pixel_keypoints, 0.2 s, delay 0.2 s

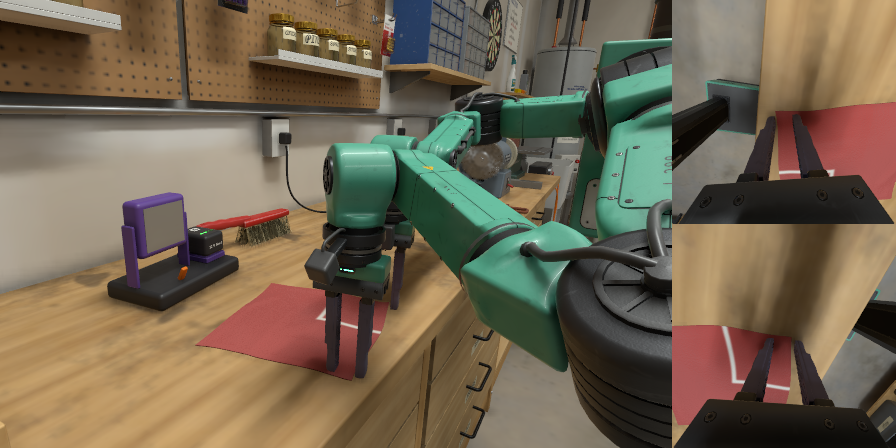R 76 122 671, -4 96 27, 94 12 -30, 30. L 13 168 498, -4 96 26, -95 -12 30, 24. Camera 1207, 3 -96 -27

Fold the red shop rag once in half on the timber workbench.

R545507506531609501550614509 L509570503494703500517711509
